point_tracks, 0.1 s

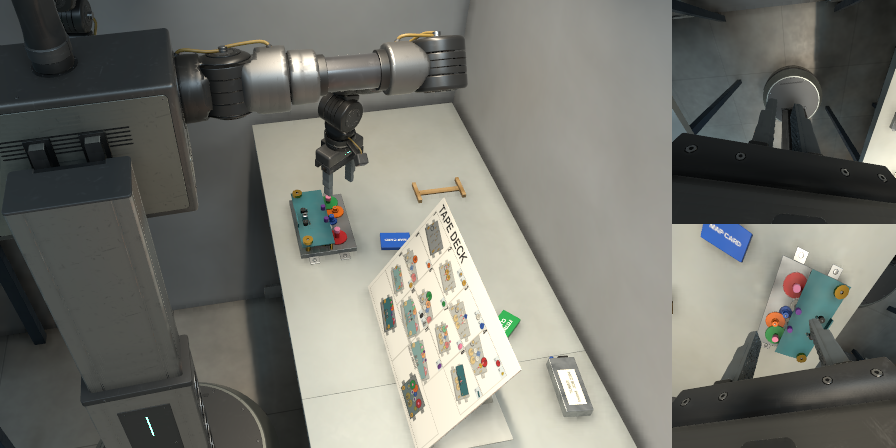R 7 -96 1580, -1 70 72, -69 51 -51, 60. L -554 -288 1547, -1 70 72, 99 9 -7, 19. Base. Camera 1231, 1 -70 -72
0: (338.8, 142.1, 1.494)
1: (349.6, 174.0, 1.600)
2: (326.0, 190.4, 1.560)
10: (80.1, 51.6, 1.461)
11: (101.8, 98.2, 1.546)
12: (85.5, 96.9, 1.548)
base: (0.000, 0.000, 0.000)

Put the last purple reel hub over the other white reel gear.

done
